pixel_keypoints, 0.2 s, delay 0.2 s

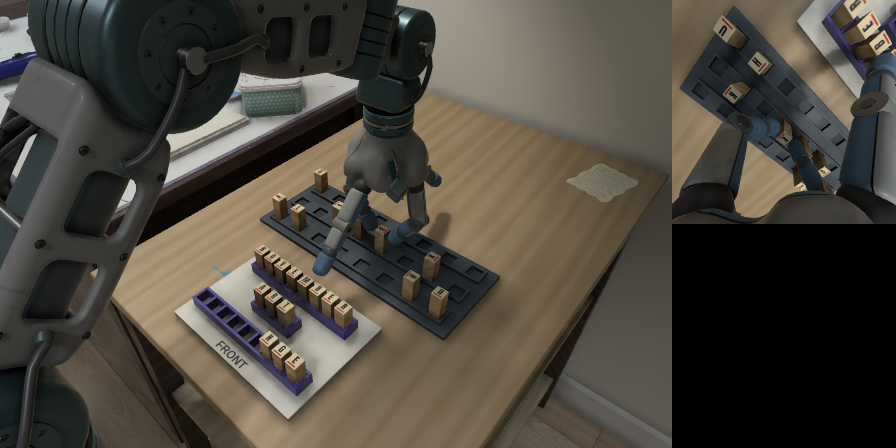R 67 4 677, 3 76 65, -73 -43 53, 23, tips 0 -21 157, 124 0 139, 0 21 157, -124 0 138. Base. Camera 499, -3 -76 -65

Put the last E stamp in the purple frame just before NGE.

R549395501555510504537496497t500505500i500500500m500495500r500500500 B500500500
